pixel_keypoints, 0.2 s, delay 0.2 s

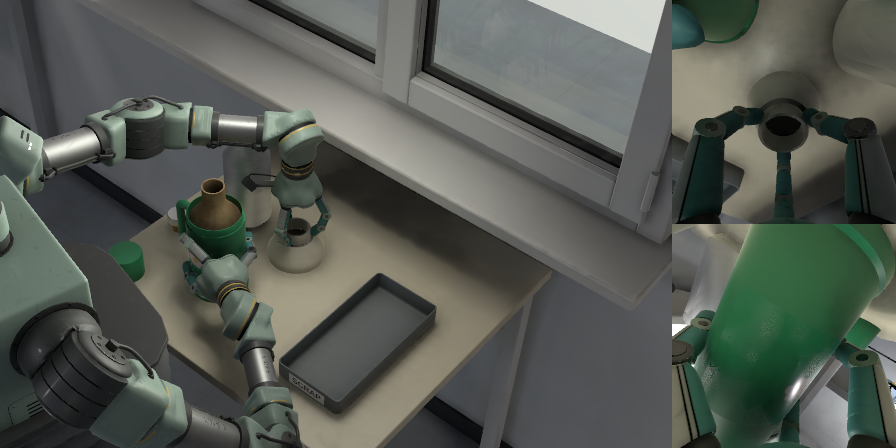R -242 46 1994, -40 -50 77, -92 26 -30, 102, tips 0 -83 143, 30 37 148, -31 34 146. L -76 10 2081, -3 73 69, -51 -60 61, 49, tips 0 32 146, 29 -17 146, -28 -16 146. Base. Camera 1509, 3 -72 -69

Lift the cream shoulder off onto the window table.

R390591501396527500342549502t497554505i499456494m521454484 L460438500451489501469524499t500504500i503498500m497498500 B500500500
